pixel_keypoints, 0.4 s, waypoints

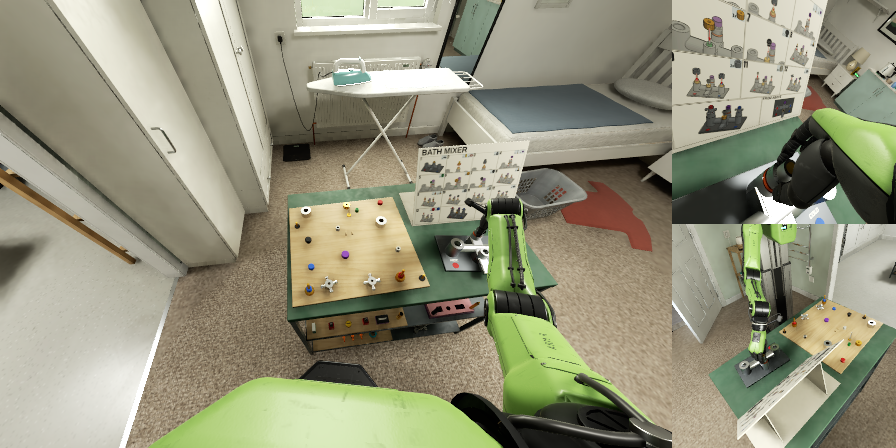R 509 22 786, 0 60 80, 78 -50 38, 13, tips 10 28 125, 19 67 125, 6 44 70, -10 42 62. Base. Camera 734, 0 -60 -80

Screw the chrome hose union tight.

R663474499639512496646503502t505496499i496506500m500500499r500500499 B500500500
